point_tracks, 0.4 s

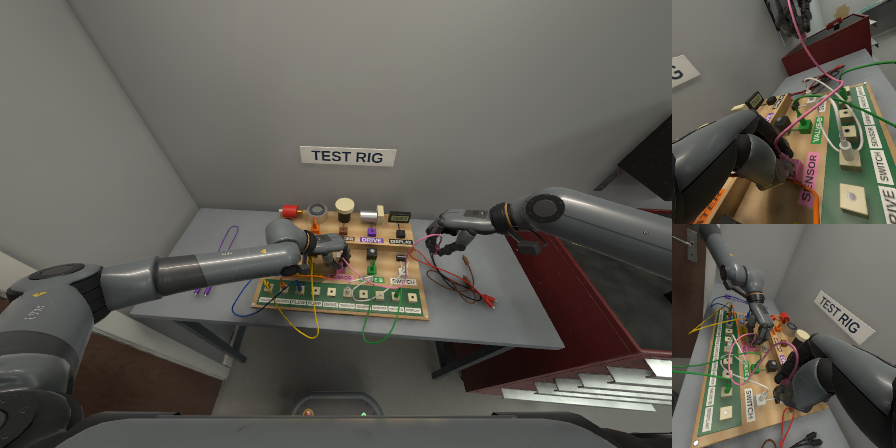R 249 60 547, -21 71 67, -76 -55 34, 3, tips 17 38 123, 24 55 124, 6 58 125, -14 43 56. L 13 121 681, 25 69 68, -83 51 -21, 2, tips 18 -37 122, 24 -57 125, 6 -53 125, -14 -43 56. Base. Head 0 49. Camera 642, 0 -66 -75
0: (466.8, 211.0, 0.466)
1: (441.3, 250.4, 0.543)
2: (432.9, 244.9, 0.551)
3: (0.017, 0.038, 0.123)
4: (0.024, 0.055, 0.124)
5: (0.006, 0.058, 0.125)
6: (-0.014, 0.043, 0.056)
10: (328.8, 237.0, 0.600)
11: (336.5, 264.7, 0.679)
12: (342.4, 260.7, 0.683)
13: (0.018, -0.037, 0.122)
14: (0.024, -0.057, 0.125)
15: (0.006, -0.053, 0.125)
16: (-0.014, -0.043, 0.056)
base: (0.000, 0.000, 0.000)
head: (0.000, 0.849)

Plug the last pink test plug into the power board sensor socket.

0: (466.3, 210.4, 0.469)
1: (440.5, 249.4, 0.546)
2: (433.0, 244.6, 0.553)
3: (0.018, 0.053, 0.118)
4: (0.023, 0.048, 0.122)
5: (0.006, 0.049, 0.121)
6: (-0.013, 0.043, 0.056)
10: (328.8, 236.6, 0.602)
11: (336.7, 264.1, 0.681)
12: (342.1, 260.5, 0.685)
13: (0.020, -0.058, 0.114)
14: (0.023, -0.044, 0.119)
15: (0.006, -0.042, 0.118)
16: (-0.013, -0.042, 0.056)
